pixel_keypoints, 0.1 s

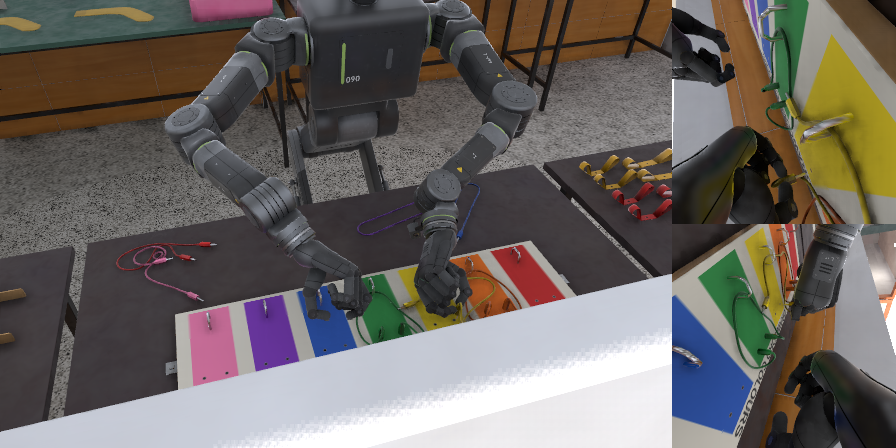R 4 159 834, 4 100 -8, 100 -4 2, 13, tips 18 27 106, 18 67 108, 7 44 74, -10 40 66, -22 39 59. L 213 150 888, 57 80 -19, 76 -43 48, 1, tips 18 -35 107, 19 -56 108, 7 -45 63, -10 -43 56, -22 -42 51. Base. Camera 748, -1 -76 -65

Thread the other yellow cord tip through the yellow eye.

R498535500493646500510645500t500500500i500500500m500500500r500500500l500500500 L581544499626626498619632501t501493496i501507496m500501500r500500500l501501500 B500500500
